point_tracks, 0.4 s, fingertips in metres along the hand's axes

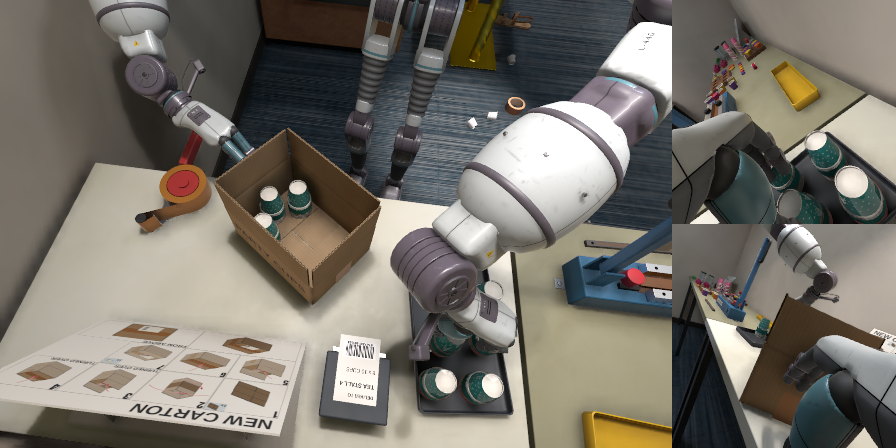R -216 -148 860, 39 57 73, 63 41 -66, 110, tips 22 -7 153, 30 123 155, 6 124 154. L 224 197 643, -3 45 89, -98 -19 6, 55, tips 21 -20 153, 30 -95 155, 5 -96 154. Base. Camera 784, 3 -45 -89
0: (211.7, 121.5, 0.773)
1: (231.7, 152.6, 0.903)
2: (257.2, 169.2, 0.818)
3 thumb: (0.022, -0.007, 0.153)
4 index: (0.030, 0.123, 0.155)
5 middle: (0.006, 0.124, 0.154)
10: (489.4, 320.2, 0.536)
11: (440.4, 330.1, 0.645)
12: (482.8, 338.8, 0.641)
13 thumb: (0.021, -0.020, 0.153)
14 index: (0.030, -0.095, 0.155)
15 middle: (0.005, -0.096, 0.154)
base: (0.000, 0.000, 0.000)

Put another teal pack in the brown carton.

0: (211.7, 121.6, 0.773)
1: (231.6, 152.7, 0.903)
2: (257.2, 169.3, 0.817)
3 thumb: (0.022, -0.008, 0.153)
4 index: (0.030, 0.124, 0.154)
5 middle: (0.006, 0.124, 0.155)
10: (482.7, 324.5, 0.559)
11: (439.0, 337.8, 0.665)
12: (474.5, 337.0, 0.667)
13 thumb: (0.021, -0.027, 0.153)
14 index: (0.030, -0.090, 0.155)
15 middle: (0.006, -0.091, 0.154)
